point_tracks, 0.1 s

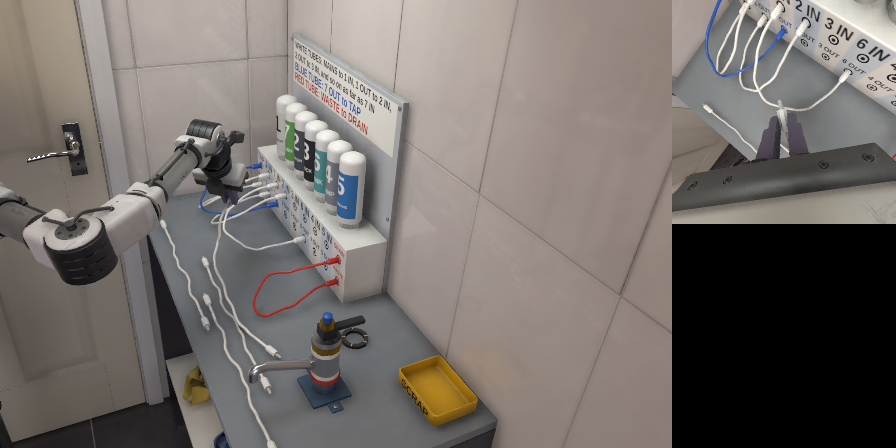R -249 -61 1370, 7 52 85, 97 18 -19, 12. Base. Camera 856, 5 -85 -52
0: (216.8, 166.6, 1.267)
1: (223.0, 196.0, 1.372)
2: (235.5, 198.3, 1.367)
base: (0.000, 0.000, 0.000)

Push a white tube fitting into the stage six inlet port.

0: (233.3, 160.5, 1.271)
1: (246.4, 191.5, 1.373)
2: (253.3, 193.9, 1.366)
